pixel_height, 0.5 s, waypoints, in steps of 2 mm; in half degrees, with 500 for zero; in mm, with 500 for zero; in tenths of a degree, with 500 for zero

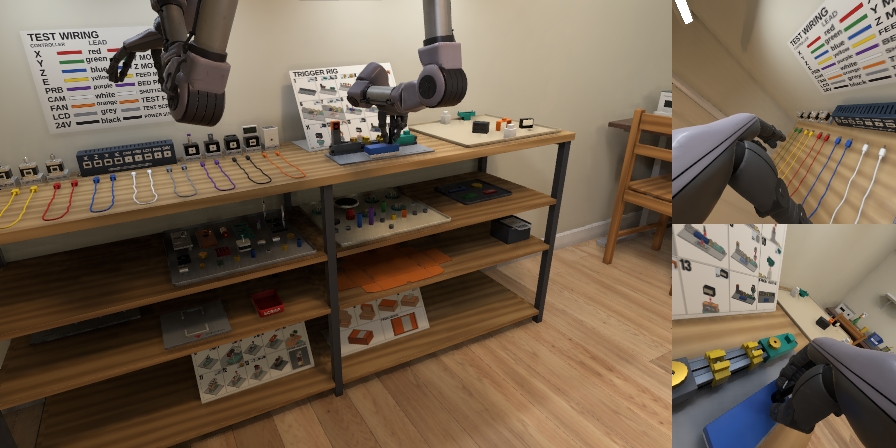R 159 325 1450, 0 100 -1, 67 0 75, 20, tips 14 29 124, 22 64 125, 5 64 126, -11 41 61, -27 39 55. L -496 96 1180, -25 97 -4, 97 25 -6, 96, tips 15 12 123, 26 -105 124, 5 -106 125, -16 -106 122, -40 -102 103. Base. Camera 1236, -2 39 92, 100 5 0

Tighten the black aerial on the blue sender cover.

R389137456501378501504t500499500i500503500m500502500r500499504l500499504 L141082570500500500500 B500500500
